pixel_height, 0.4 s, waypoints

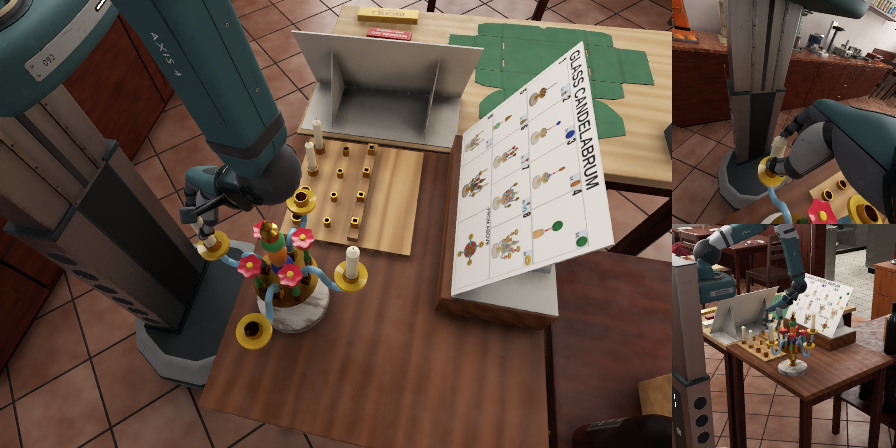R -247 535 332, -40 89 -23, -51 -1 86, 19, tips 15 23 124, 16 71 125, 6 43 73. Base. Camera 799, -4 86 52, 100 5 0

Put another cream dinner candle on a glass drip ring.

R204211279499495500502t500498500i499501500m501500501 B500500500
